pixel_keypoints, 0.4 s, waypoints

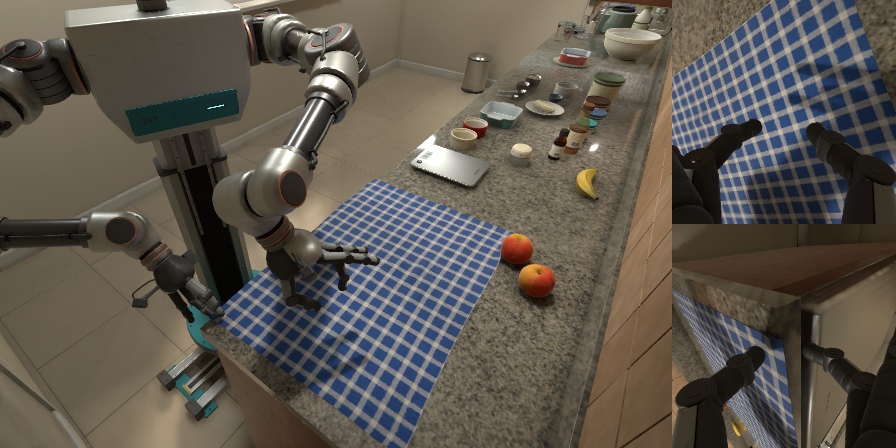R -264 187 784, 64 74 22, -57 25 78, 35, tips 0 -27 145, 23 99 132, 0 26 147, -23 102 129. L -16 125 658, 50 70 51, -79 61 -5, 40, tips 0 30 145, 23 -102 129, 0 -28 147, -23 -101 131. Base. Camera 1569, 0 -76 -65

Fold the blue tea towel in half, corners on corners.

R336572514380629511371631516t500499500i500502498m500500500r500500500 L453536500478617500503589500t500500500i500500500m500500500r500498499 B500500500
